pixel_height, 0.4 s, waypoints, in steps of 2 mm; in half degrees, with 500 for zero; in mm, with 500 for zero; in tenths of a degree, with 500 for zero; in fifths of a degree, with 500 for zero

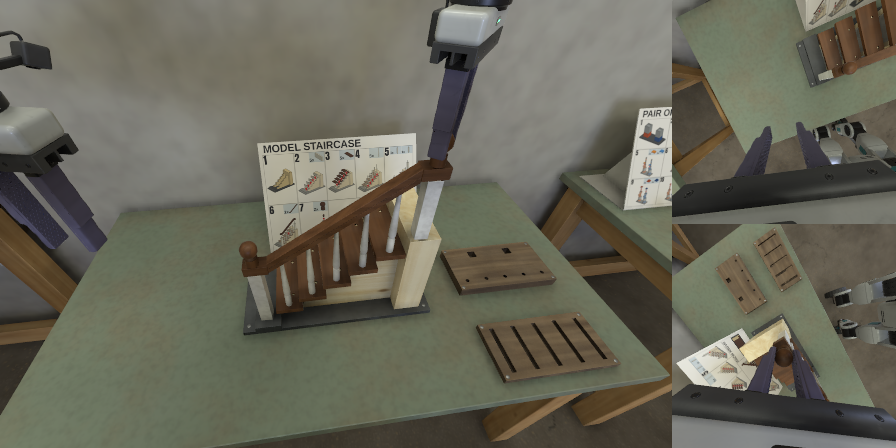R 154 213 397, 0 100 -1, -53 0 -85, 30. L -343 282 274, 0 100 0, 100 0 -10, 45. Base. Head 6 43. Camera 1359, 0 68 73, 100 0 0

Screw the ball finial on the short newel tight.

R442143573500511500515 L073237539 E500501
